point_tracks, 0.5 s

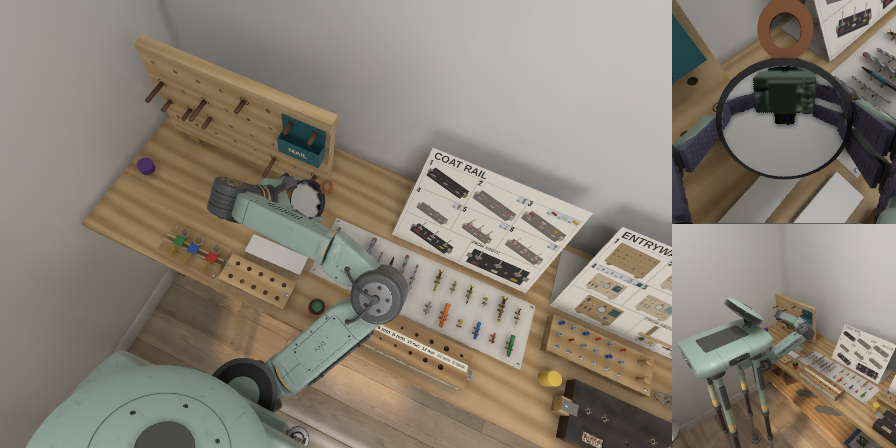R -73 -58 1001, 61 -2 80, 37 89 -27, 108. Base. Camera 1100, 7 -40 -92
0: (271.2, 198.7, 0.906)
1: (297.1, 178.5, 1.018)
2: (315.1, 222.7, 0.984)
base: (0.000, 0.000, 0.000)

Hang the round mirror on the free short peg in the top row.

0: (247.8, 194.7, 0.906)
1: (271.6, 162.9, 1.001)
2: (300.8, 198.5, 0.976)
